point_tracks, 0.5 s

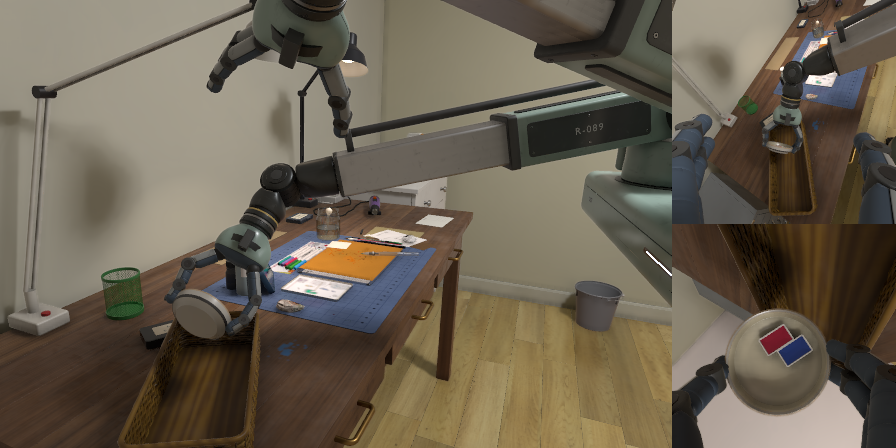R -196 133 703, -41 82 -41, 88 47 6, 84, tips 0 -56 145, 12 46 147, -12 43 147. L -62 -139 524, -27 37 89, 92 37 13, 126, tips 0 75 145, 12 -74 147, -12 -74 147. Camera 462, 1 -96 -27
0: (245.1, 244.5, 0.752)
1: (175.7, 294.5, 0.699)
2: (236.8, 326.0, 0.706)
3: (0.000, -0.056, 0.145)
4: (0.012, 0.046, 0.147)
5: (-0.012, 0.043, 0.147)
10: (303.1, 19.4, 0.418)
11: (339.9, 125.6, 0.534)
12: (219.4, 73.5, 0.515)
13: (0.000, 0.075, 0.145)
14: (0.012, -0.074, 0.147)
15: (-0.012, -0.074, 0.147)

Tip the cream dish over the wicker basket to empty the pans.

0: (253.9, 257.8, 0.786)
1: (179.9, 284.9, 0.722)
2: (220.8, 321.1, 0.703)
3: (0.000, -0.039, 0.146)
4: (0.012, 0.031, 0.146)
5: (-0.012, 0.027, 0.145)
10: (303.3, 19.2, 0.418)
11: (340.1, 125.6, 0.533)
12: (219.6, 73.4, 0.515)
